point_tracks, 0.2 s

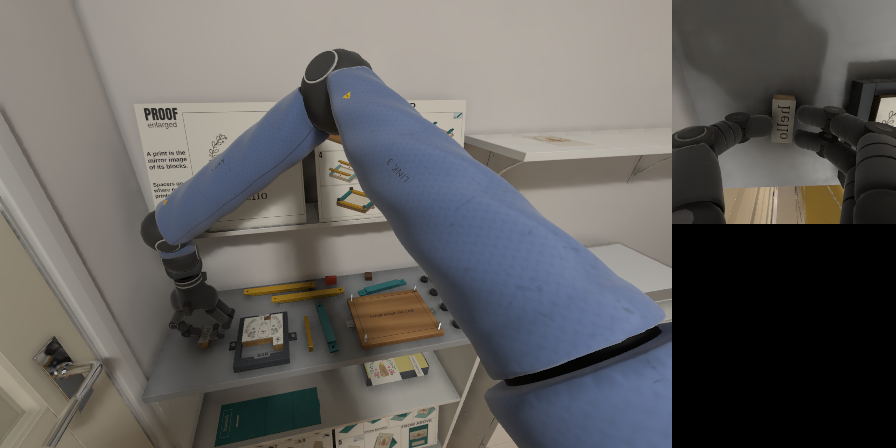R -357 303 741, 0 88 48, 100 -4 7, 23, tips 0 -23 159, 15 22 160, -15 22 160. Base. Head -16 28. Camera 639, 0 -88 -47
0: (195.1, 300.4, 0.683)
1: (197.8, 333.2, 0.739)
2: (213.8, 332.1, 0.742)
3: (0.000, -0.023, 0.159)
4: (0.015, 0.022, 0.160)
5: (-0.015, 0.022, 0.160)
base: (0.000, 0.000, 0.000)
head: (-0.271, 0.485)

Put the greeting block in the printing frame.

0: (194.9, 300.4, 0.684)
1: (198.7, 333.2, 0.739)
2: (212.6, 332.1, 0.742)
3: (0.000, -0.021, 0.159)
4: (0.015, 0.019, 0.160)
5: (-0.015, 0.017, 0.160)
